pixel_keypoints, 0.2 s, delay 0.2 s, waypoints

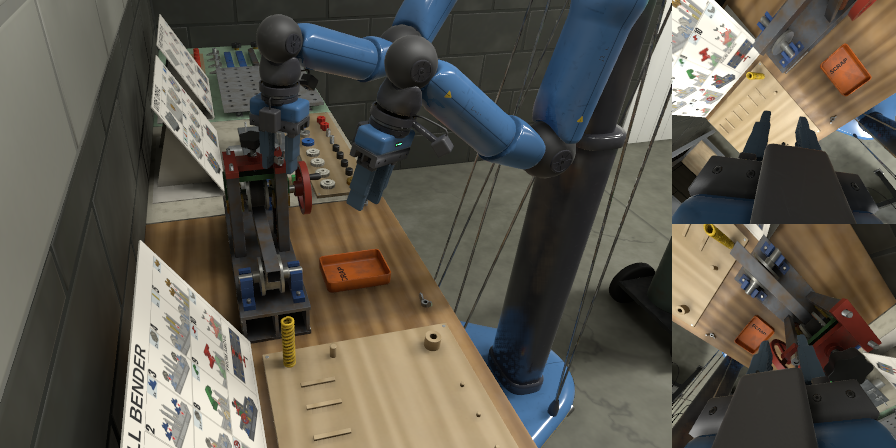R -104 -113 1001, -5 84 54, -92 -25 30, 38. L 47 -43 877, -27 83 49, 61 -25 75, 38. Base. Camera 758, 1 -83 -56

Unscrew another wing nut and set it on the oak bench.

R445310513455406512434399508 L552357501538452501518463501 B500500500
